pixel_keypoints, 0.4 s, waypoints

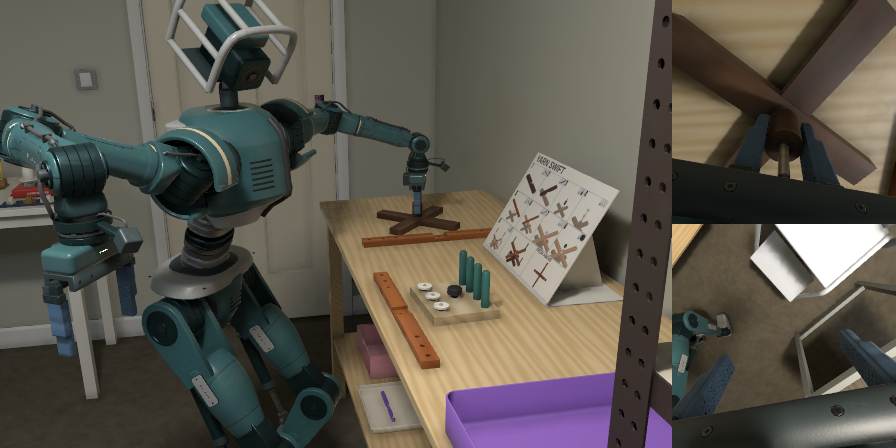R -310 133 877, 3 95 31, -36 30 -89, 110. L 259 -50 2124, 3 95 30, -18 30 -94, 31. Base. Camera 659, -3 -95 -31

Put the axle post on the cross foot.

R251521500 L580421499578476509583475490 B500500500
